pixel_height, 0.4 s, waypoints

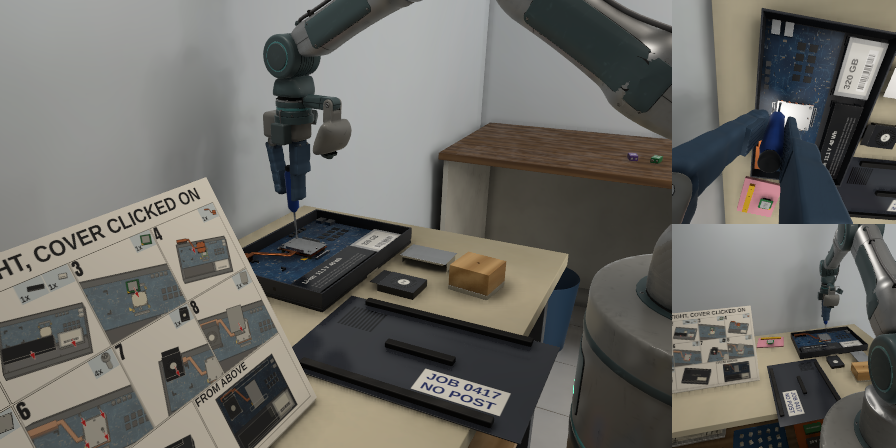R -77 350 1098, 0 100 -1, 77 -1 -64, 20. Base. Camera 471, 0 35 94, 100 1 0

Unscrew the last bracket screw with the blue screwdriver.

R300192118500386501480 B500500500
